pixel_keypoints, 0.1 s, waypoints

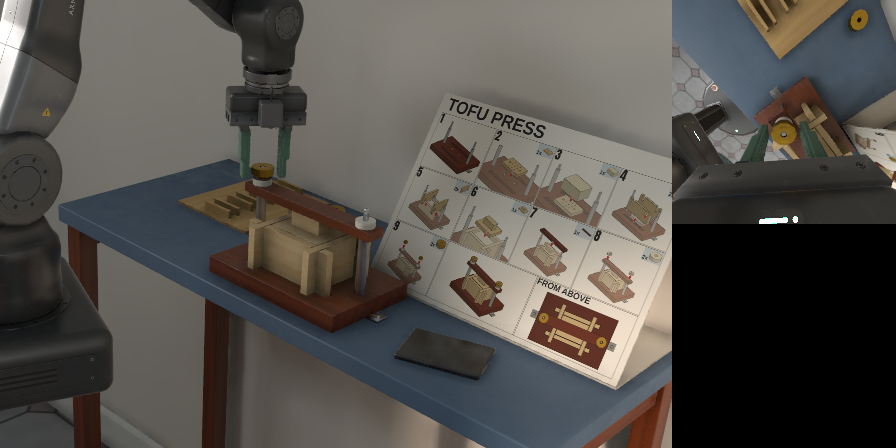R -108 -82 1584, -7 92 38, 97 -3 26, 44. Camera 698, 7 -92 -39

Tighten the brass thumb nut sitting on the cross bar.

R430299500409422493444411507
